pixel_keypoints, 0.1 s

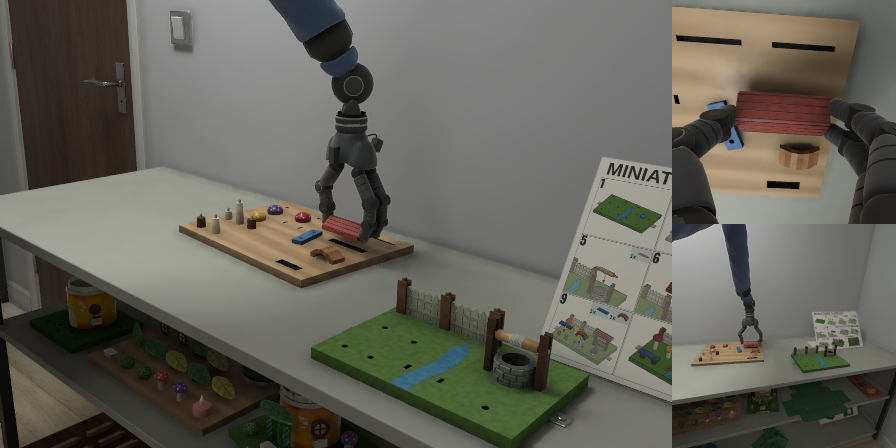R 25 -5 1382, -2 95 30, 68 23 -70, 94, tips 0 -60 177, 15 57 178, -15 57 178. Base. Camera 475, 2 -95 -30

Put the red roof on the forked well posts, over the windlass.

R514393493496477490532494497t500522499i500483499m500483499 B500500500
